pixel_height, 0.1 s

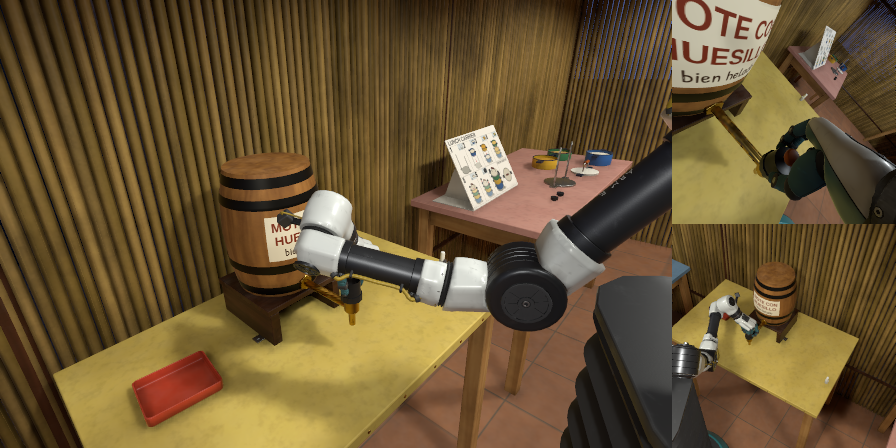R 10 440 695, 0 100 0, 48 0 88, 31, tips 17 23 124, 24 69 125, 6 68 125, -10 40 61, -21 40 55. Base. Camera 621, -2 40 92, 100 5 0

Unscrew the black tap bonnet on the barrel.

R350283181500459501485t501535487i498483495m500483493r500500498l500500499 B500500500
